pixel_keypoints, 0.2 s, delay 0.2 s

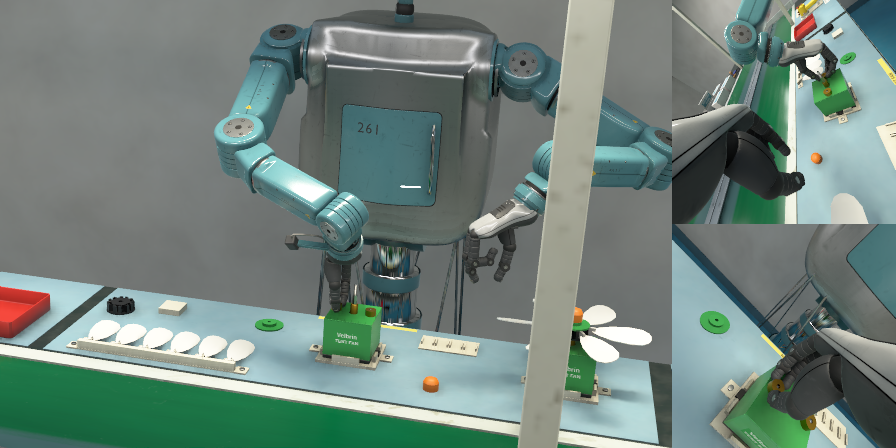R 2 143 1851, -5 95 31, 15 -30 94, 11, tips 14 33 123, 24 59 124, 6 59 124. L 257 87 1730, -5 95 30, 97 -3 25, 16, tips 15 -25 124, 16 -68 125, 7 -44 74. Base. Camera 810, 5 -95 -31

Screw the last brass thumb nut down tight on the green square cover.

R503522500497616505504612496t502514495i499493498m500494498 L655474500657573500640575500t500500500i500500500m500500500 B500500500
